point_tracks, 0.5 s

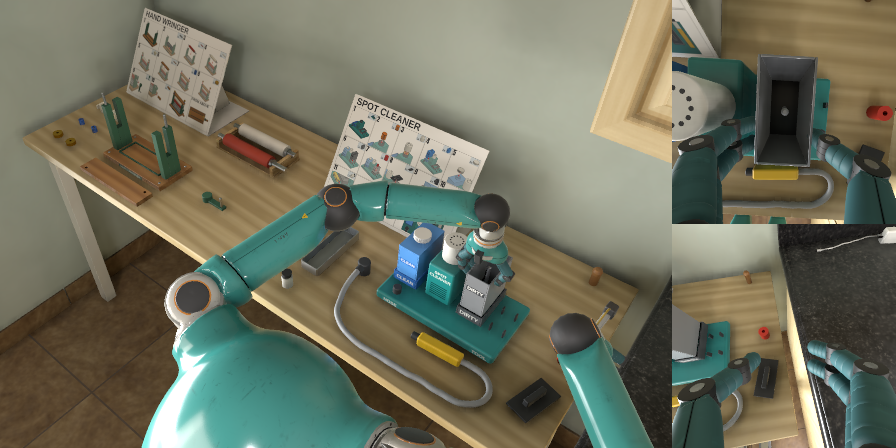R 472 230 1165, 46 25 85, 69 50 -52, 51, tips 0 -35 145, 12 34 146, -12 34 146. L 331 111 1413, 14 57 81, 78 44 -44, 52, tips 0 34 145, 12 -35 146, -12 -35 146. Base. Camera 1219, 0 -72 -69
0: (583.2, 342.3, 1.062)
1: (574.2, 336.6, 1.183)
2: (609.2, 359.8, 1.146)
3: (0.000, -0.035, 0.145)
4: (0.012, 0.034, 0.146)
5: (-0.012, 0.034, 0.146)
10: (486.5, 243.4, 1.316)
11: (497.8, 280.2, 1.397)
12: (469.3, 265.1, 1.429)
13: (0.000, 0.034, 0.145)
14: (0.012, -0.035, 0.146)
15: (-0.012, -0.035, 0.146)
base: (0.000, 0.000, 0.000)

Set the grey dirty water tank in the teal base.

0: (583.1, 342.2, 1.062)
1: (573.9, 336.4, 1.183)
2: (609.3, 359.8, 1.146)
3: (0.000, -0.035, 0.146)
10: (485.5, 247.5, 1.324)
11: (493.9, 282.2, 1.409)
12: (471.4, 270.2, 1.434)
13: (0.000, 0.006, 0.135)
14: (0.012, -0.011, 0.140)
15: (-0.012, -0.011, 0.141)
